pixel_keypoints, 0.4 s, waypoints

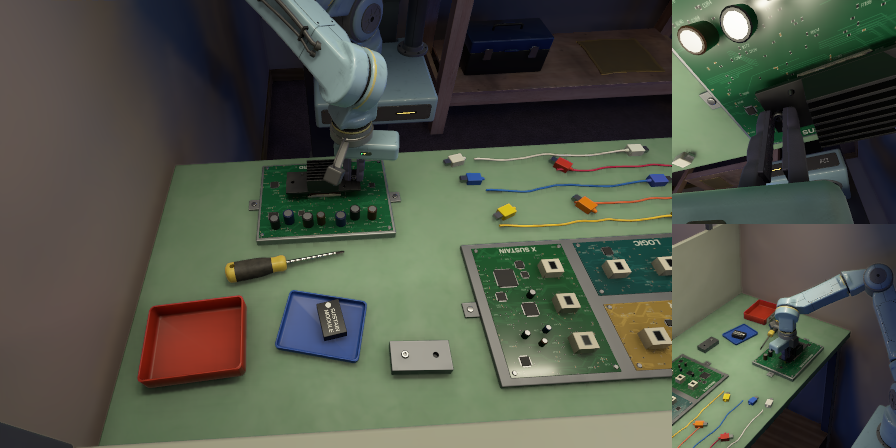R 28 -92 721, 2 60 80, -100 -6 8, 10. Camera 570, -3 -61 -79

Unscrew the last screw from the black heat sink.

R515340505523429492506411516
